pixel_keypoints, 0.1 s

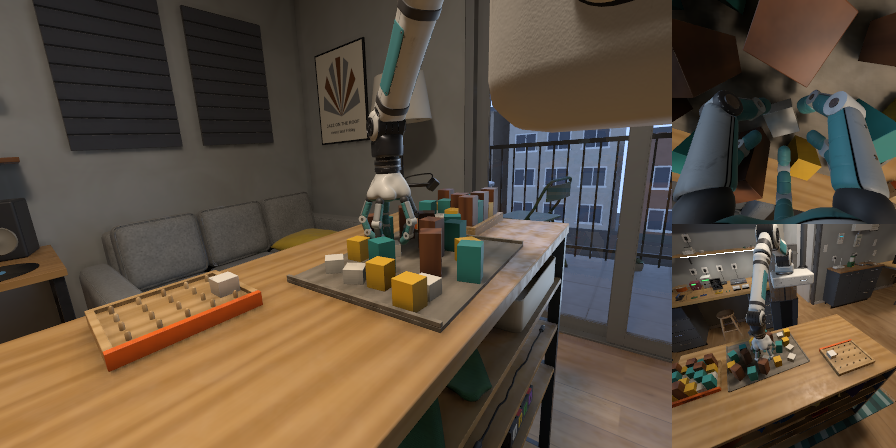R 130 28 752, 8 97 22, -94 14 -30, 61, tips 0 -38 146, 37 -12 146, 23 31 146, -23 31 146, -37 -12 146. Base. Camera 257, -8 -97 -22

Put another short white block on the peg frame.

R551453507566523503541530509t500509500i492503500m495493500r505493500l508502500 B500500500
